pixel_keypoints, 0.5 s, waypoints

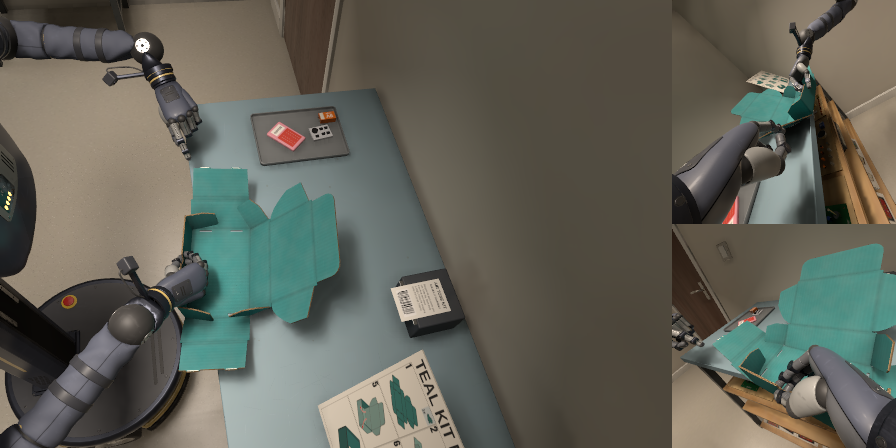R -323 74 1020, -34 -33 88, 93 -23 27, 0, tips 15 39 123, 21 53 125, 4 52 124, -12 49 119, -27 51 109. L -362 -197 1149, 15 70 69, -50 -55 67, 0, tips 33 -78 95, 29 -110 121, 6 -40 64, -10 -38 59, -22 -38 55. Camera 1873, 14 -49 -86

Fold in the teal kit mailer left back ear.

R353586501344552501354548501t501529486i499485493m501495497r500498499l500500500 L332291463347355471350362472t500500500i500500500m500500500r500500500l500500500
